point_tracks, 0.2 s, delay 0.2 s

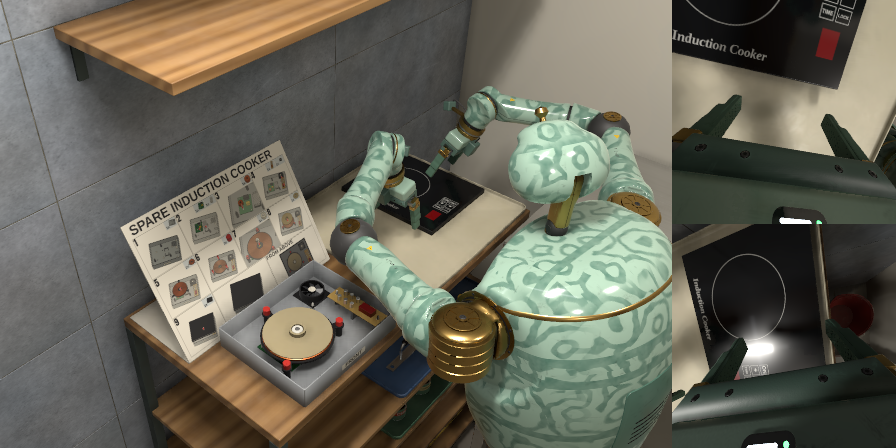R 278 -154 1859, -42 65 64, 59 -33 73, 108. L 142 -26 1704, 16 65 74, 75 41 -52, 110. Base. Camera 1079, 1 -79 -61
0: (465.9, 130.8, 1.782)
1: (429.1, 171.1, 1.812)
2: (452.8, 157.7, 1.906)
10: (389.1, 177.4, 1.615)
11: (416.2, 223.4, 1.670)
12: (373.1, 201.8, 1.738)
base: (0.000, 0.000, 0.000)

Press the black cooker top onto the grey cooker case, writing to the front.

0: (466.0, 130.7, 1.784)
1: (429.2, 170.9, 1.815)
2: (453.0, 157.3, 1.908)
10: (388.8, 177.0, 1.618)
11: (415.9, 222.9, 1.673)
12: (373.2, 201.0, 1.741)
